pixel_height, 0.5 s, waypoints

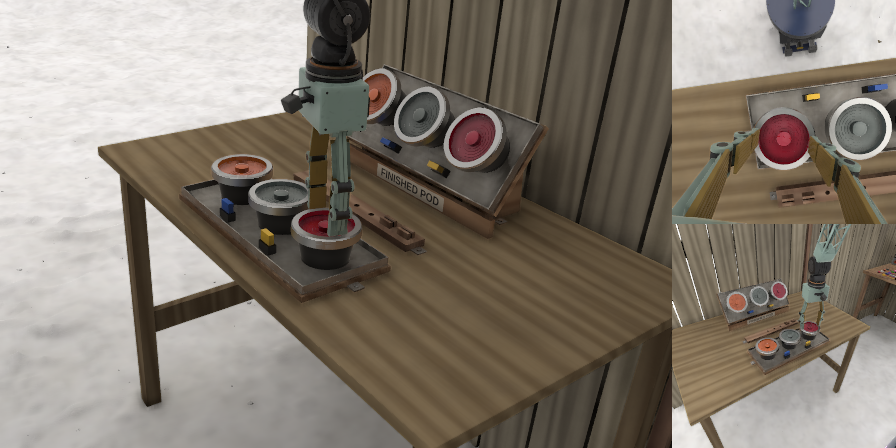R 11 567 1142, 0 100 0, -34 0 94, 96. Base. Camera 679, 2 46 89, 100 -5 0

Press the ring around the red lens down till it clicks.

R326213104500500500505 B500500500
